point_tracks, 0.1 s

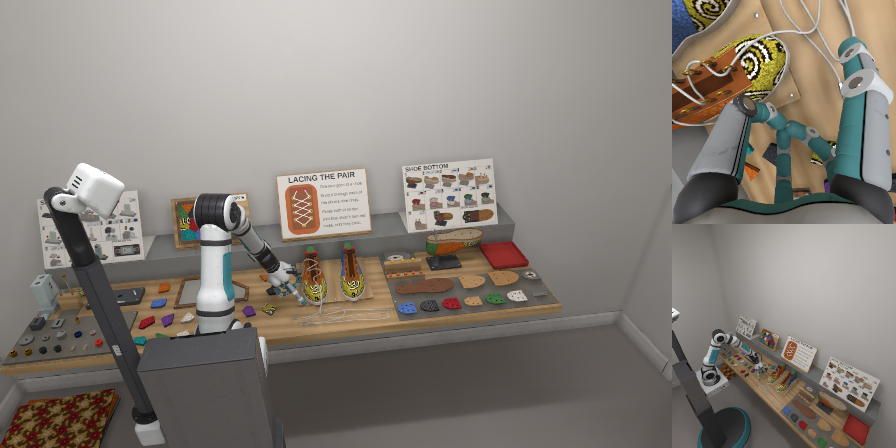R -172 257 1718, 41 64 65, -87 48 8, 3, tips 0 -9 132, 90 -29 145, 6 7 133, -6 8 133, -89 -29 145. Base. Camera 1203, -5 -85 -53
0: (276.4, 270.6, 1.641)
1: (294.1, 286.6, 1.717)
2: (289.0, 289.4, 1.719)
3: (0.000, -0.009, 0.132)
4: (0.090, -0.029, 0.145)
5: (0.006, 0.007, 0.133)
6: (-0.006, 0.008, 0.133)
7: (-0.089, -0.029, 0.145)
base: (0.000, 0.000, 0.000)

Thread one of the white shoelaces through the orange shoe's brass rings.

0: (278.7, 278.9, 1.647)
1: (295.3, 295.0, 1.724)
2: (291.2, 298.2, 1.721)
3: (0.000, -0.006, 0.130)
4: (0.091, -0.029, 0.145)
5: (0.002, 0.003, 0.129)
6: (-0.002, 0.003, 0.128)
7: (-0.090, -0.029, 0.145)
